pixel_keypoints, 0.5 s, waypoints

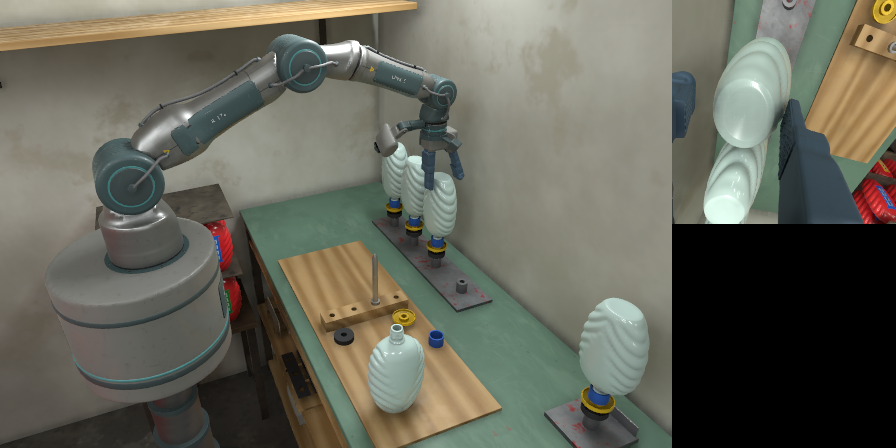R 254 -107 1362, 4 87 50, -93 21 -30, 76. Base. Camera 867, -5 -87 -49

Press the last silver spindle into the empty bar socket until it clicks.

R594337466606400468574408467 B500500500
